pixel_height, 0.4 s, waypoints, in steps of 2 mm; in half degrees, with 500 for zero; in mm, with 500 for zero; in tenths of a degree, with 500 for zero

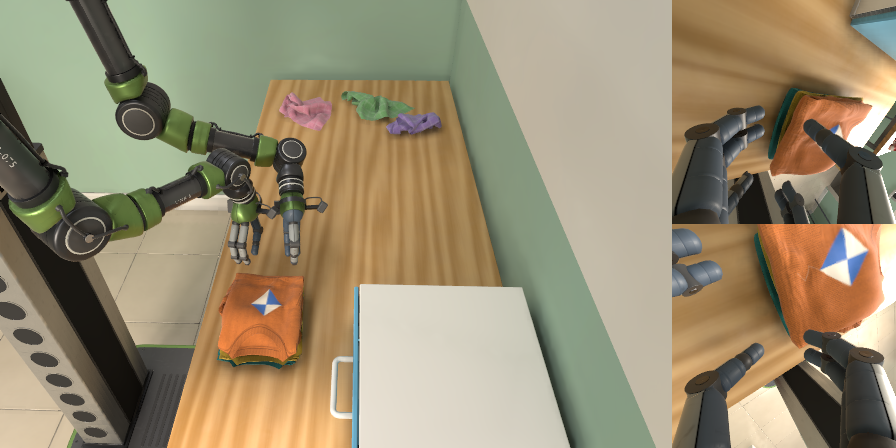R -222 889 869, -1 91 -41, -31 -39 -87, 43, tips 0 -31 145, 12 29 146, -12 29 146. L -114 890 868, -1 89 -45, 15 -44 -89, 43, tips 0 30 146, 12 -29 146, -12 -29 147. Base. Camera 1765, -1 67 74, 100 1 0

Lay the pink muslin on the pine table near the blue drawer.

R245245456518497500507t500497500i500503500m500504500 L297241455516500500507t500504500i500496500m500496500 B500500500
